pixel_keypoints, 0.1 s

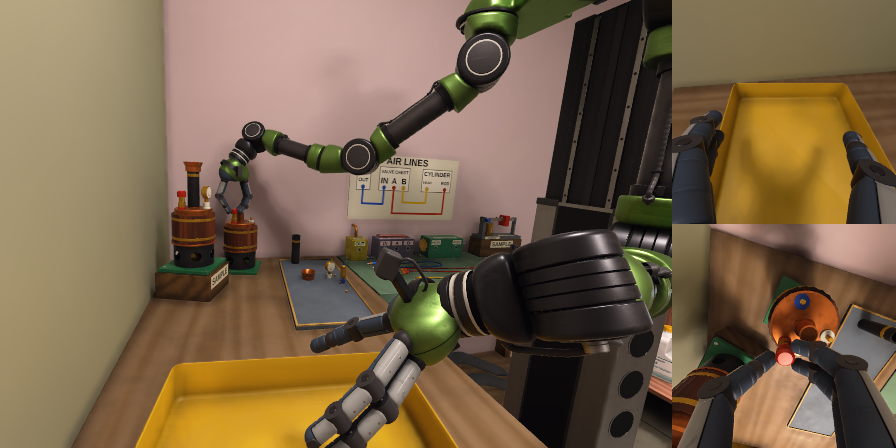R -318 -48 1029, -6 98 17, 79 -6 62, 15, tips 0 -17 146, 12 16 146, -12 15 147. L -11 156 326, -85 53 1, -9 -15 98, 126, tips 0 75 145, 12 -74 147, -12 -74 147. Base. Camera 361, 6 -98 -18

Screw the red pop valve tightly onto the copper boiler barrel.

R398416498392474493404473503t500496500i500502500m500504500 L590638499 B500500500
